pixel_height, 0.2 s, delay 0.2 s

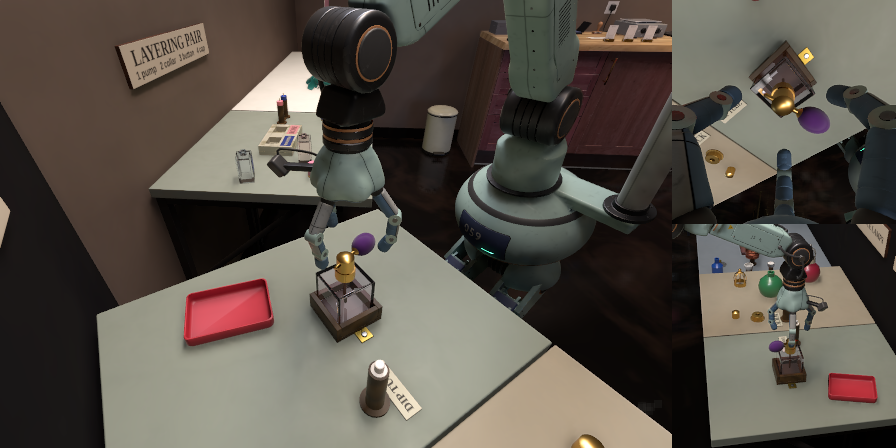R 14 311 382, 1 100 0, 62 0 79, 92, tips 0 -54 146, 47 27 146, -47 27 146. Base. Camera 473, 0 59 80, 100 0 0

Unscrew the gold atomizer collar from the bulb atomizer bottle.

R344264113500505500464t500521500i483490500m517490500 B500500500
